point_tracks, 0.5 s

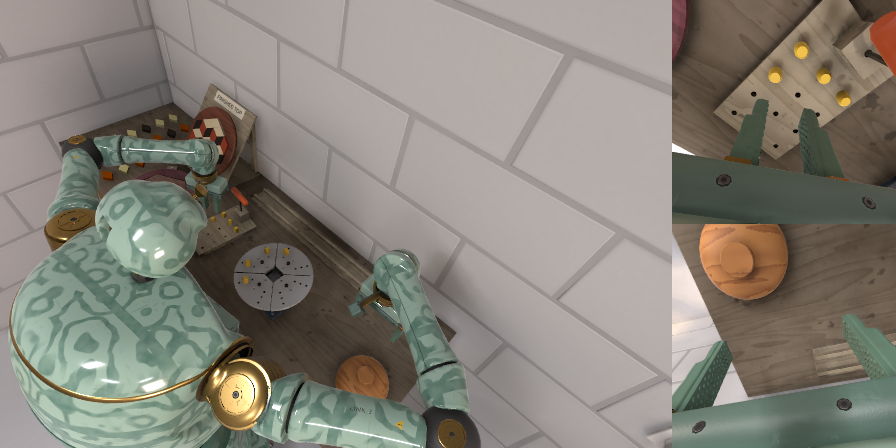R 96 226 884, -11 65 75, -72 -57 40, 99. L -390 -55 1184, -11 66 74, 95 29 -12, 29. Base. Camera 992, 10 -65 -75
0: (386.6, 293.1, 0.794)
1: (395.9, 337.1, 0.860)
2: (357.1, 302.8, 0.908)
10: (204.9, 176.8, 1.095)
11: (217.7, 207.7, 1.181)
12: (203.6, 203.4, 1.187)
base: (0.000, 0.000, 0.000)

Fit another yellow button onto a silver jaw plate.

0: (386.7, 293.2, 0.794)
1: (396.0, 337.2, 0.860)
2: (357.1, 302.9, 0.908)
10: (205.1, 184.1, 1.136)
11: (217.5, 213.6, 1.222)
12: (204.3, 208.8, 1.229)
